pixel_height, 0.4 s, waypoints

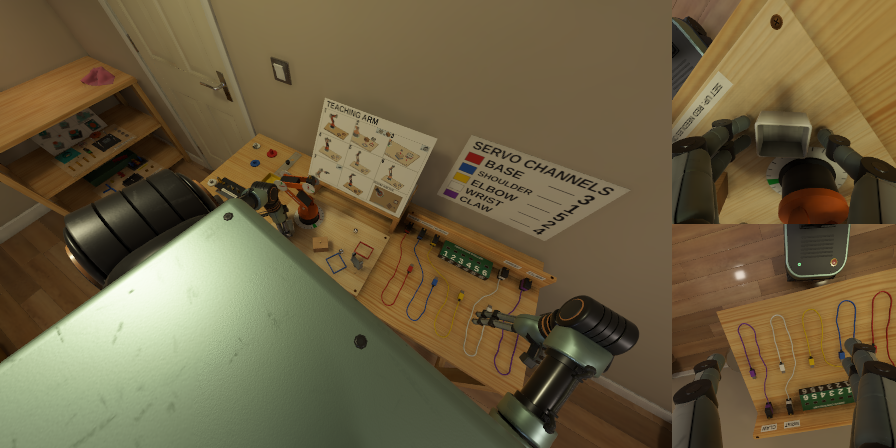R 431 658 58, 0 100 0, -75 0 66, 126, tips 0 -75 146, 12 74 147, -12 74 147. L -207 854 502, 14 99 3, -23 0 97, 74, tips 0 46 145, 12 -44 146, -12 -44 146. Base. Camera 879, 0 86 51, 100 0 0

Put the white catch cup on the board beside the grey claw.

R506337221i500500500m500500500 L286225025500500500464t500487500i500511500m500511500 B500500500
